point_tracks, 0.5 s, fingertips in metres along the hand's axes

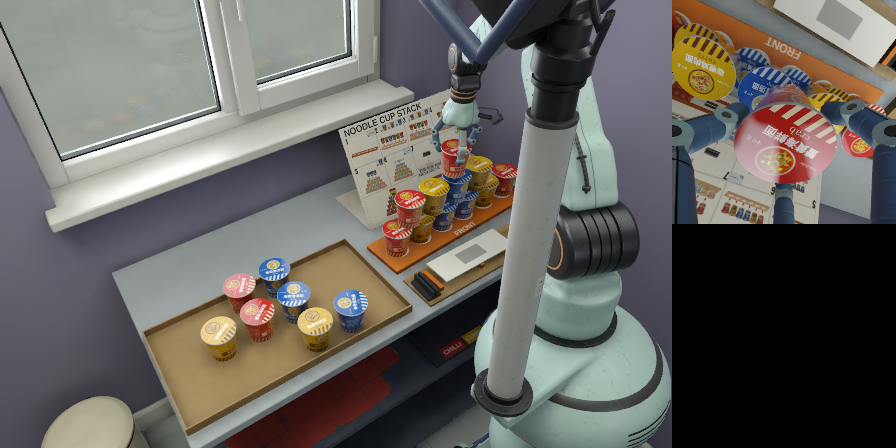R 311 -189 1373, 4 76 65, -86 35 -36, 69, tips 0 -41 146, 37 21 146, -37 21 146. Base. Camera 1014, -4 -76 -65
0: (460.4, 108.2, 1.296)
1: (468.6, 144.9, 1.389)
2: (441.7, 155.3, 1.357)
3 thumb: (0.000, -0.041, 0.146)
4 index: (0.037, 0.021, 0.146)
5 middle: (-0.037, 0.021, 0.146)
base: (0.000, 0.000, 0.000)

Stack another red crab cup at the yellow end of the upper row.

0: (497.8, 91.2, 1.362)
1: (500.3, 127.2, 1.456)
2: (481.6, 136.5, 1.424)
3 thumb: (0.000, -0.032, 0.145)
4 index: (0.025, 0.014, 0.144)
5 middle: (-0.024, 0.014, 0.144)
